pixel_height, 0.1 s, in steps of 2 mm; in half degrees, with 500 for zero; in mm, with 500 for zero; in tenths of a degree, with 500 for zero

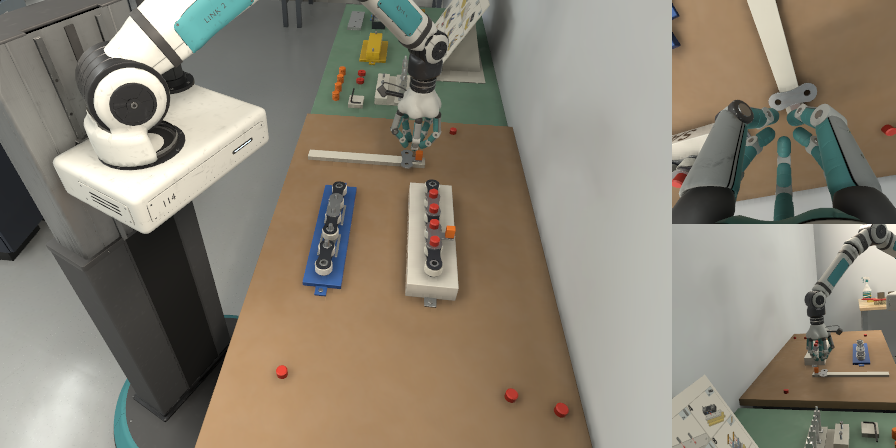R 197 688 1027, -1 100 0, 98 1 18, 26, tips 0 -23 146, 19 -6 145, 12 16 145, -12 16 145, -19 -6 145. Base. Camera 1620, 0 69 72, 100 0 0

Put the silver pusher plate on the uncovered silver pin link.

R417139466500498499505t500500501i503498502m503503502r498503502l497498502 B500500500
